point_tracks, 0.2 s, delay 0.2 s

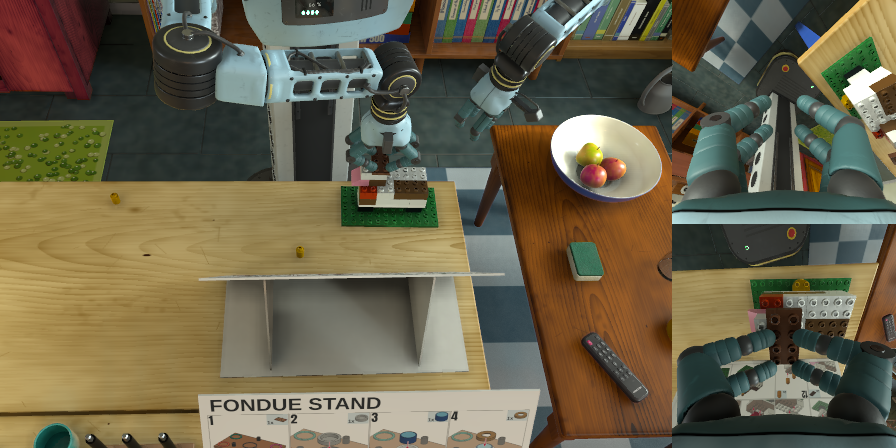R 80 -107 1112, -4 56 83, 100 2 4, 14, tips 19 -15 108, 19 16 109, -19 15 109, -19 -15 109. L 265 -193 1174, -18 42 89, -68 59 -43, 26, tips 19 21 131, 19 -21 131, -19 -21 131, -19 20 131. Base. Camera 1001, 4 -56 -83
0: (386.4, 117.3, 1.013)
1: (369.6, 163.6, 1.112)
2: (388.5, 164.1, 1.113)
3: (0.019, -0.015, 0.108)
4: (0.019, 0.016, 0.109)
5: (-0.019, 0.015, 0.109)
6: (-0.019, -0.015, 0.109)
10: (500.2, 82.6, 1.068)
11: (466.6, 128.3, 1.165)
12: (480.6, 115.8, 1.184)
13: (0.019, 0.021, 0.131)
14: (0.019, -0.021, 0.131)
15: (-0.019, -0.021, 0.131)
16: (-0.019, 0.020, 0.131)
base: (0.000, 0.000, 0.000)

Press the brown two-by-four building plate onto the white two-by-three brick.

0: (385.4, 118.3, 1.014)
1: (372.9, 164.7, 1.113)
2: (383.9, 164.9, 1.114)
3: (0.019, -0.011, 0.106)
4: (0.019, 0.010, 0.105)
5: (-0.019, 0.009, 0.105)
6: (-0.019, -0.009, 0.105)
10: (499.3, 83.1, 1.068)
11: (465.6, 128.8, 1.165)
12: (479.8, 116.2, 1.184)
16: (-0.019, 0.021, 0.131)
